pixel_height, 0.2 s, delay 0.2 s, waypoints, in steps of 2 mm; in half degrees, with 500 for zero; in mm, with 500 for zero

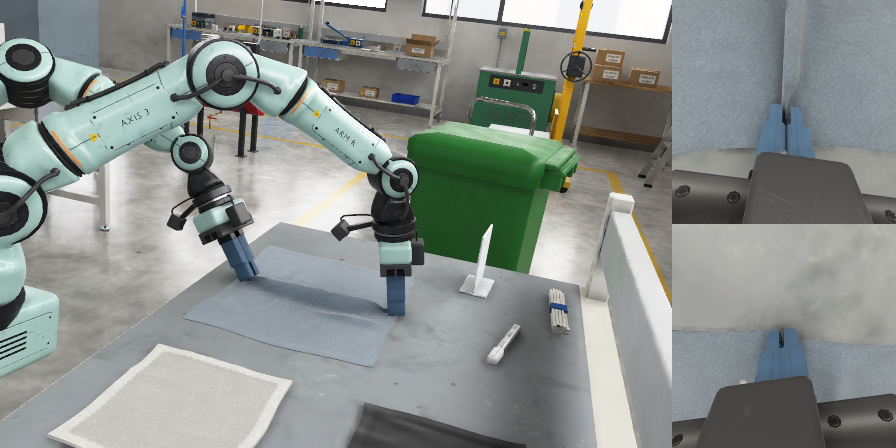R 149 457 951, 16 99 -1, -6 0 -100, 2. L -107 454 1024, 51 83 -25, -45 0 -90, 5. Camera 1273, 3 32 95, 99 -11 0

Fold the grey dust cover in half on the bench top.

R394307407500500500501 L246272408501500501499
